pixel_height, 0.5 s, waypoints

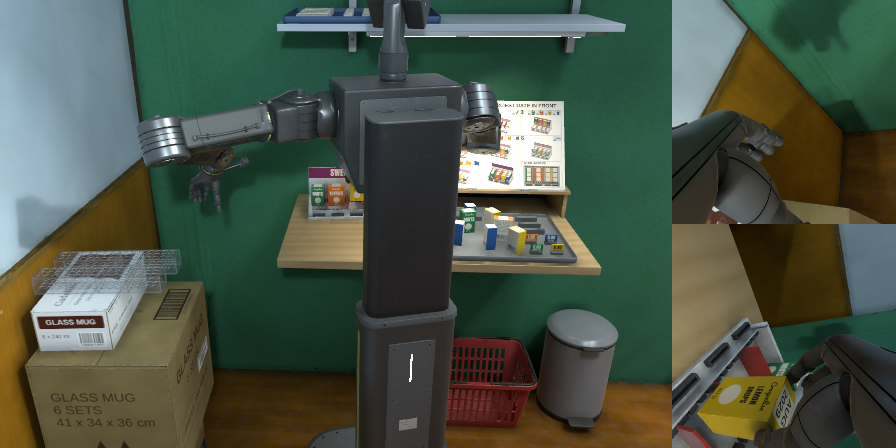R 66 670 1898, -2 86 50, -100 0 -4, 25, tips 13 14 105, 13 65 105, 5 37 53, -8 36 47, -18 35 43. L -352 621 1573, 0 100 0, 60 0 -80, 81, tips 13 10 103, 18 -89 104, 3 -90 105, -11 -90 102, -24 -88 86. Base. Camera 802, 0 40 92, 100 0 0

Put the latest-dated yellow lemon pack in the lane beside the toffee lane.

R356177120501501513485t500513498i501486498m500500500r500500500l500500500 L210202181500500500500 B500500500
